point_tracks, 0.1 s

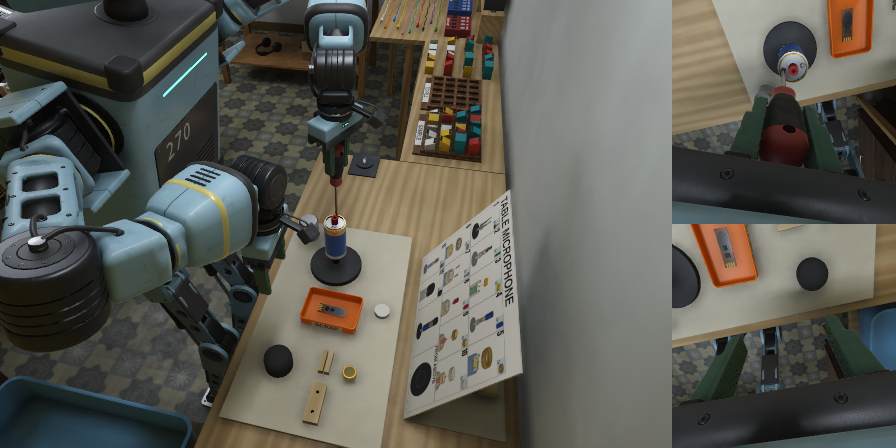R -116 85 817, 1 71 70, -22 69 -69, 74. L 1 -123 923, 1 70 71, -65 55 -53, 31. Base. Camera 889, -2 -70 -71
0: (263.5, 222.5, 0.733)
1: (279.4, 250.4, 0.850)
2: (263.2, 289.5, 0.784)
10: (334.8, 112.7, 0.838)
11: (327.2, 169.6, 0.909)
12: (343.3, 157.8, 0.937)
base: (0.000, 0.000, 0.000)

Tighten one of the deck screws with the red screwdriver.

0: (263.8, 222.4, 0.733)
1: (279.6, 250.3, 0.850)
2: (263.4, 289.4, 0.785)
10: (334.4, 114.1, 0.840)
11: (331.5, 166.2, 0.922)
12: (340.5, 163.9, 0.927)
